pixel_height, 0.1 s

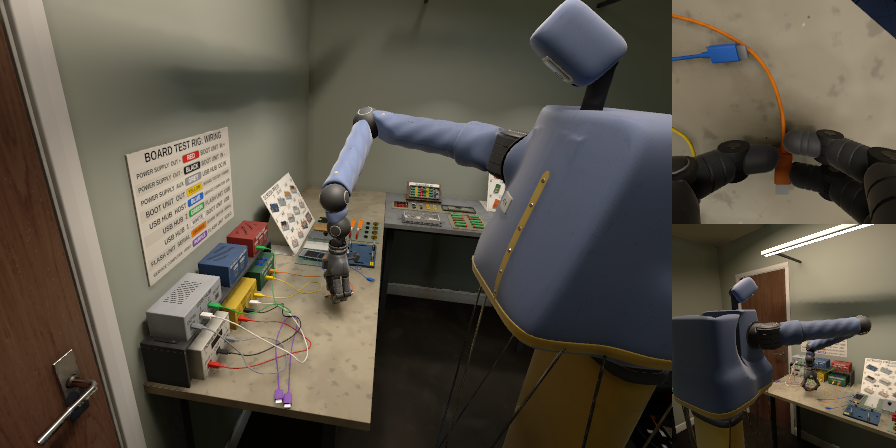R 30 698 1022, 0 100 0, 40 0 -92, 5, tips 0 -16 158, 15 9 160, -15 15 159. Base. Camera 739, 2 38 92, 100 -5 0

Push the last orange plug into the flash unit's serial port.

R333287069499503500495t500516490i500487492m500487493 B500500500
